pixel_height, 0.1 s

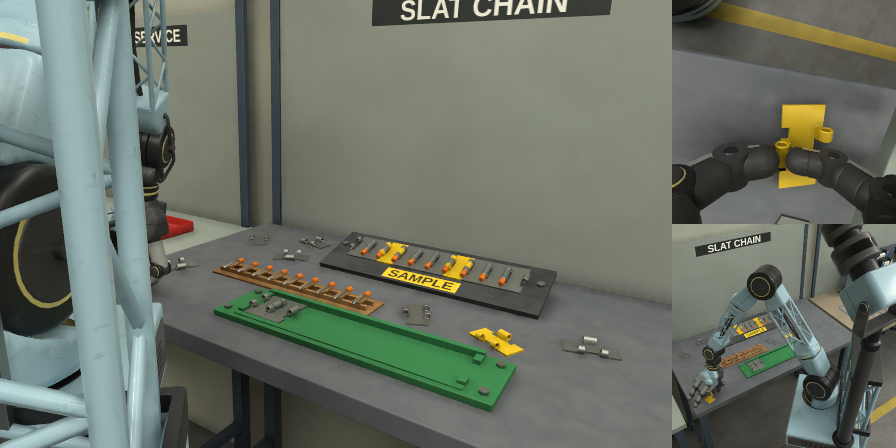R -391 377 939, -19 98 8, -89 -21 41, 4, tips 0 -16 158, 30 103 172, 0 11 161, -30 103 172. Camera 394, 1 26 96, 100 -2 0

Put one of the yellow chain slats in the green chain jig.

R135268041500500500496t500516489i500494502m500474482r500494502
